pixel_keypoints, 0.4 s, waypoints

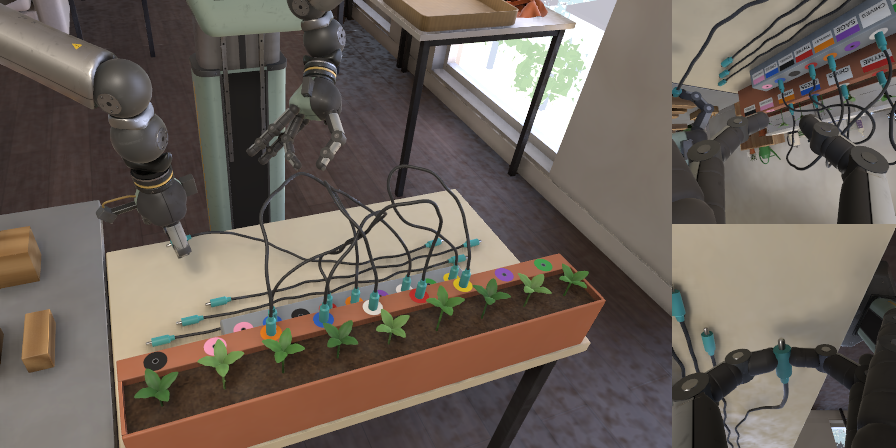R -276 36 922, 1 69 72, -53 -61 59, 6, tips 0 -14 128, 23 88 141, 0 10 130, -23 78 145. L -46 -110 924, -11 97 -20, 94 3 -34, 27, tips 0 23 145, 23 -103 129, 0 -21 147, -23 -102 129. Base. Camera 711, 7 -76 -64

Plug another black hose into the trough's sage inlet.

R341432501365504515358495508t500516489i500501499m500474481r500500500 L484307511480396496458397507t500500500i500500500m500500500r500499499 B500500500
